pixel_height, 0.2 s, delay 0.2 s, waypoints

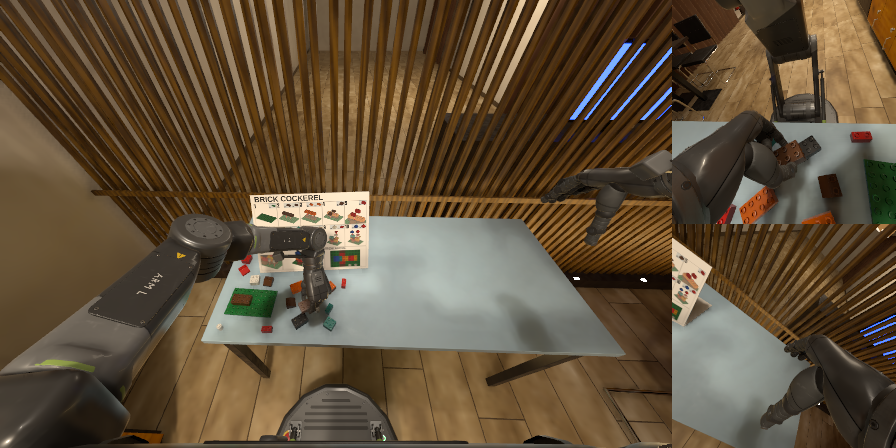R 467 314 323, 0 100 0, 0 0 100, 96, tips 15 -12 123, 21 106 124, 4 106 125, -13 107 122, -28 104 102. L -93 685 310, -29 96 -6, -47 -8 88, 15, tips 15 -25 124, 15 -67 125, 7 -45 63, -10 -42 56, -22 -42 51. Base. Head 0 46. Camera 758, 0 72 69, 100 0 0

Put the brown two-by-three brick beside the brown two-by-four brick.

R568216444500500500500 L273298063504543509485t502482495i503517495m500500501r500500500l501501500 B500500500 E496497
